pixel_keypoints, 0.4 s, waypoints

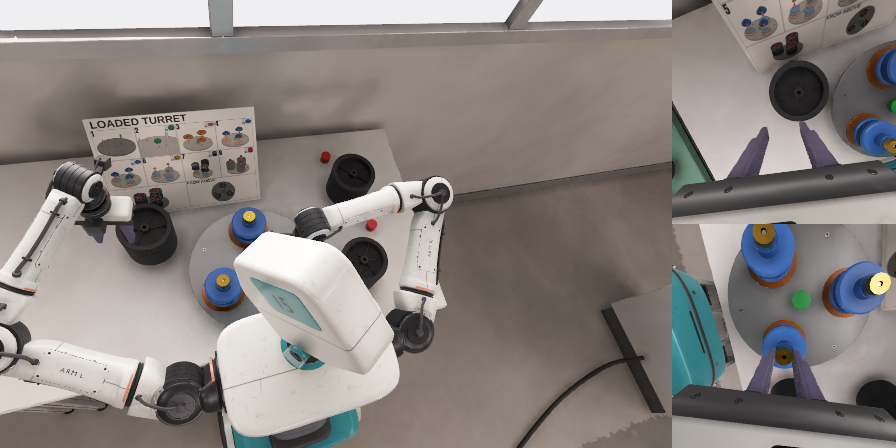R -102 110 1100, -20 42 89, 3 -90 43, 30. L -518 30 984, -21 41 89, 97 1 22, 57. Base. Camera 1196, 20 -41 -89

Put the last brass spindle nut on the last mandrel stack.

R466536502458564508462556496 L266485501 B500500500
